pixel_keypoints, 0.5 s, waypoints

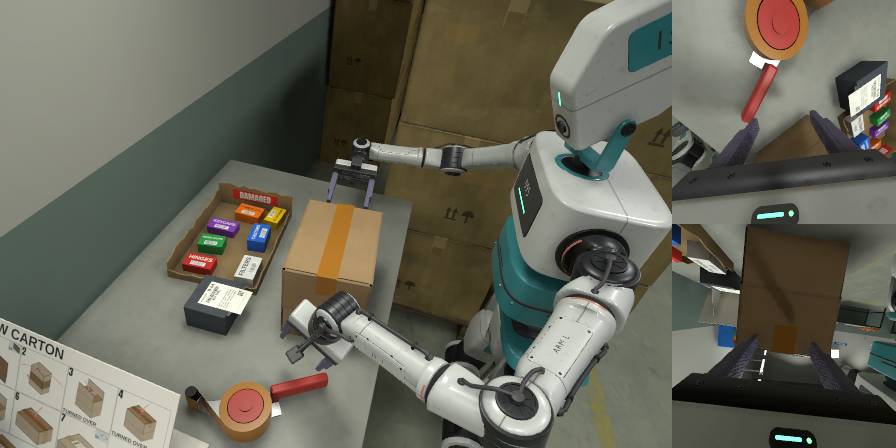R 33 -60 1208, -19 71 -67, 98 19 -8, 95. L -73 277 930, -30 48 83, -76 -64 10, 95. Base. Camera 911, 10 -78 -62

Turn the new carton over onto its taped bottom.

R516436511490474519529485520 L481673491451645500497679522 B500500500
